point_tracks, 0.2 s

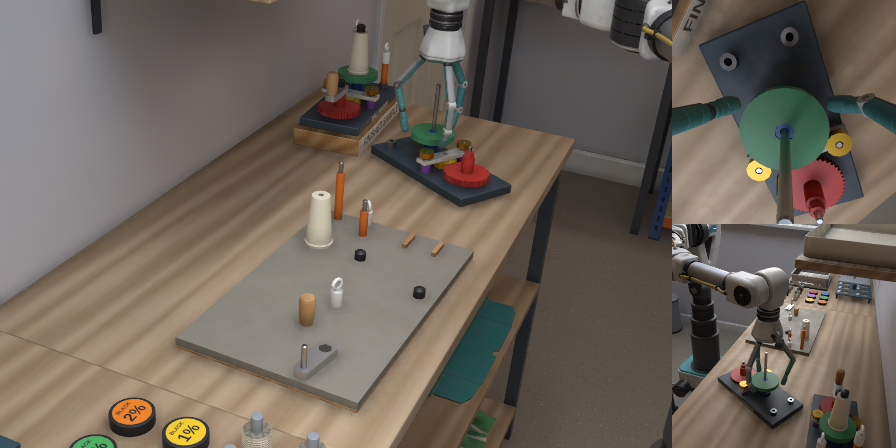R 184 -177 1764, -6 88 47, 96 18 -22, 91, tips 0 -52 199, 45 26 200, -45 26 199. Base. Camera 746, 6 -88 -47
0: (439.0, 69.8, 1.707)
1: (403.3, 125.5, 1.776)
2: (460.7, 134.9, 1.752)
3: (0.000, -0.052, 0.199)
4: (0.045, 0.026, 0.200)
5: (-0.045, 0.026, 0.199)
base: (0.000, 0.000, 0.000)

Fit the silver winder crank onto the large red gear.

0: (439.0, 68.4, 1.706)
1: (403.2, 124.2, 1.775)
2: (460.7, 133.6, 1.750)
3: (0.000, -0.052, 0.200)
4: (0.046, 0.026, 0.200)
